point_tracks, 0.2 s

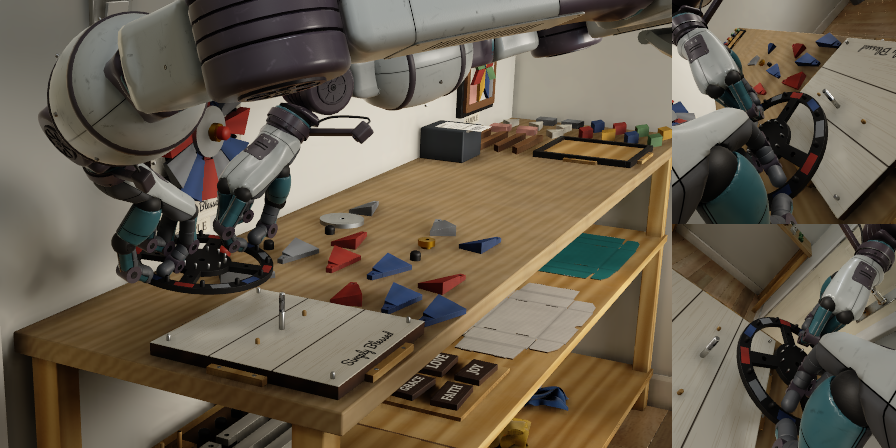R -128 32 1519, -19 90 38, -65 18 -74, 2, tips 24 42 133, 27 72 136, 9 55 80. L -235 69 1386, -19 91 37, -60 19 -77, 1, tips 25 -43 133, 27 -73 136, 9 -55 79. Base. Camera 531, 2 -96 -27
0: (256.4, 166.4, 1.472)
1: (248.3, 244.5, 1.527)
2: (237.3, 247.5, 1.511)
3: (0.024, 0.042, 0.133)
4: (0.027, 0.072, 0.136)
5: (0.009, 0.055, 0.080)
10: (162.5, 190.6, 1.342)
11: (144.0, 279.4, 1.378)
12: (156.3, 275.7, 1.395)
13: (0.025, -0.043, 0.133)
14: (0.027, -0.073, 0.136)
15: (0.009, -0.055, 0.079)
base: (0.000, 0.000, 0.000)

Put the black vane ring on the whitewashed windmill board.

0: (287.4, 171.0, 1.453)
1: (281.6, 251.2, 1.505)
2: (270.1, 253.7, 1.491)
3: (0.025, 0.049, 0.130)
4: (0.028, 0.063, 0.131)
5: (0.009, 0.056, 0.080)
10: (182.8, 192.8, 1.338)
11: (167.7, 282.7, 1.374)
12: (180.5, 279.5, 1.388)
13: (0.024, -0.049, 0.130)
14: (0.029, -0.065, 0.131)
15: (0.009, -0.056, 0.078)
